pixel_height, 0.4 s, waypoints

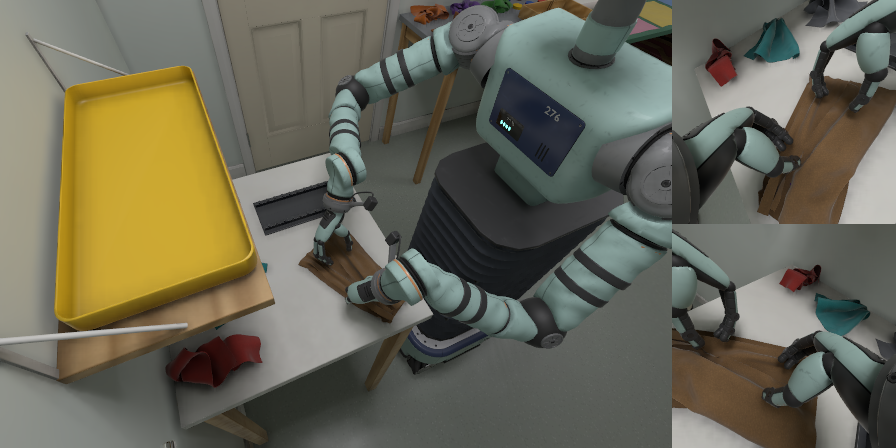R 26 669 409, 38 90 -21, -83 24 -50, 40, tips 13 13 104, 18 66 105, 4 65 105. L 82 670 322, 21 87 45, 90 -35 25, 17, tips 13 -24 104, 18 -54 105, 3 -55 105. Base. Camera 709, 2 80 59, 100 -3 0

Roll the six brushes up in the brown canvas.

R336254038497499502492t500504500i499497500m500499500 L363287038500496505500t500500500i500500500m500499501
